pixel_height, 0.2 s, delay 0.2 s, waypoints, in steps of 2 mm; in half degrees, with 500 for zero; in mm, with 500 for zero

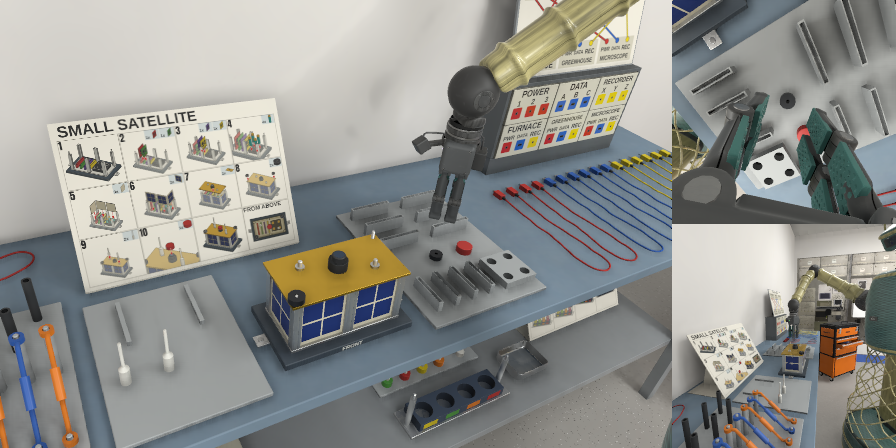R 264 571 901, -1 100 0, 28 0 96, 42. Camera 1518, 5 57 82, 100 -9 0

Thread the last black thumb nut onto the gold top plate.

R441230440500491499500
